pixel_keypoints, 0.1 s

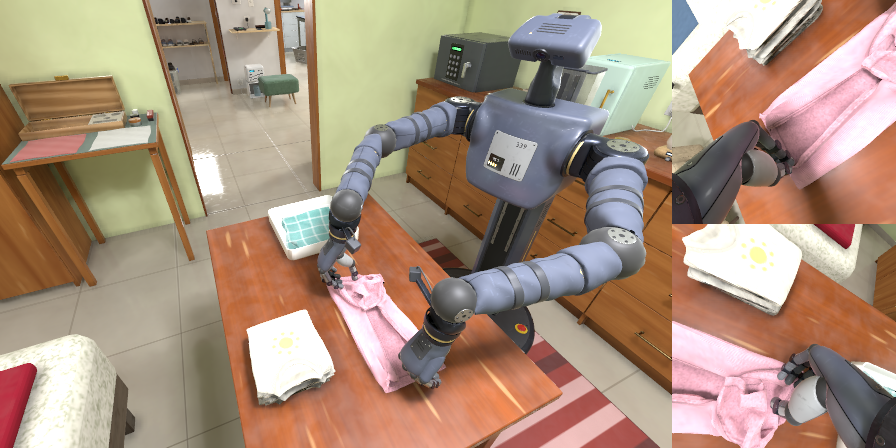R 27 146 848, 47 67 58, -87 46 18, 26, tips 15 26 124, 21 67 125, 4 68 125, -13 68 122, -28 70 109. L 192 294 687, 45 59 67, 81 -59 -2, 0, tips 13 -43 124, 21 -49 125, 6 -52 126, -13 -47 121, -28 -49 110. Base. Camera 679, 0 -80 -60

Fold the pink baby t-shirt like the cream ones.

R488527483514567490502577485t500500500i500500500m500501500r501500500l500500500 L573678500t508463480i498522489m500511494r500499501 B500500500
